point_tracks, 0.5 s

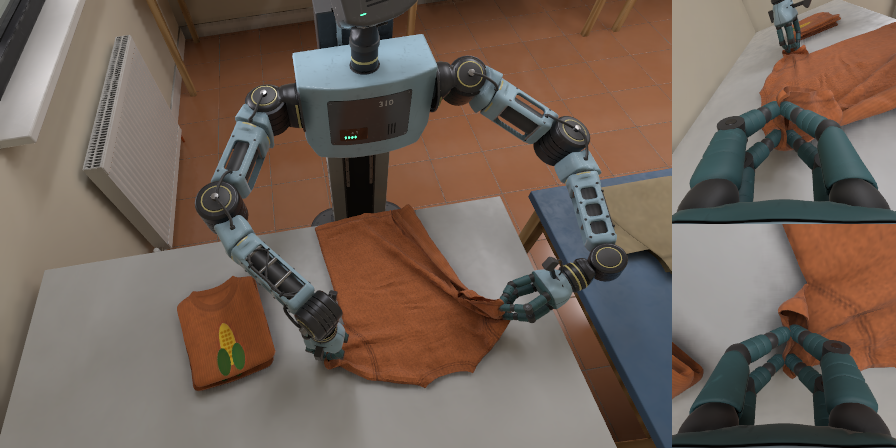R -18 282 917, 6 53 85, 97 16 -17, 0, tips 18 0 129, 19 11 134, -19 8 133, -19 -6 132. L 372 183 874, -87 46 19, -16 -61 78, 0, tips 19 2 131, 19 -9 132, -19 -8 133, -19 7 133. Base. Camera 1753, -6 -53 -84
0: (322.4, 330.2, 0.815)
1: (322.8, 344.9, 0.918)
2: (331.2, 346.7, 0.915)
3: (0.018, 0.000, 0.129)
4: (0.019, 0.011, 0.134)
5: (-0.019, 0.008, 0.133)
6: (-0.019, -0.006, 0.132)
10: (558.2, 282.5, 0.852)
11: (502.8, 302.8, 0.882)
12: (507.2, 309.9, 0.866)
13: (0.019, 0.002, 0.131)
14: (0.019, -0.009, 0.132)
15: (-0.019, -0.008, 0.133)
16: (-0.019, 0.007, 0.133)
base: (0.000, 0.000, 0.000)

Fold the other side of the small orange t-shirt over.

0: (315.6, 330.2, 0.816)
1: (316.7, 345.0, 0.919)
2: (325.0, 347.2, 0.915)
3: (0.018, 0.024, 0.112)
4: (0.019, -0.034, 0.099)
5: (-0.019, -0.035, 0.098)
6: (-0.019, 0.035, 0.098)
10: (558.0, 292.2, 0.856)
11: (502.9, 312.1, 0.886)
12: (507.3, 319.2, 0.871)
13: (0.019, -0.026, 0.111)
14: (0.019, 0.032, 0.101)
15: (-0.019, 0.034, 0.099)
16: (-0.019, -0.034, 0.098)
